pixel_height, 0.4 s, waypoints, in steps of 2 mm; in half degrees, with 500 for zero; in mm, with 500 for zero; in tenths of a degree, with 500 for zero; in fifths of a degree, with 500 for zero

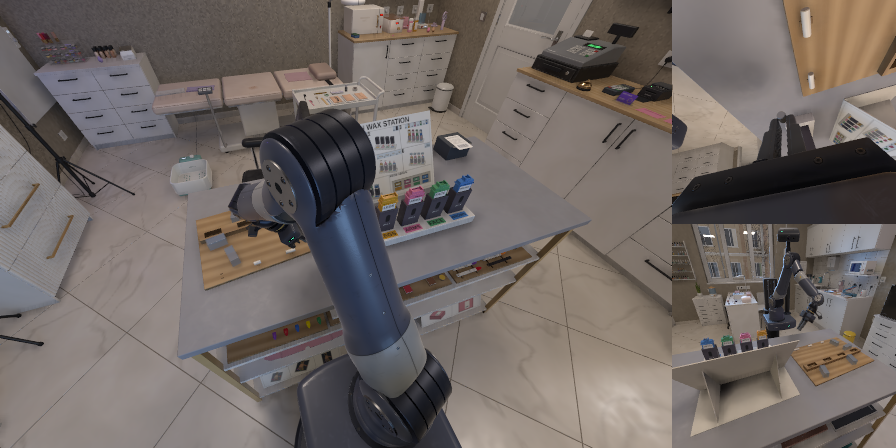R -73 562 459, 52 82 23, -39 0 92, 11. Base. Head -18 48. Camera 1575, 0 74 67, 100 0 0

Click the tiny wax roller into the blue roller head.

R360222521501502499489 B500500500
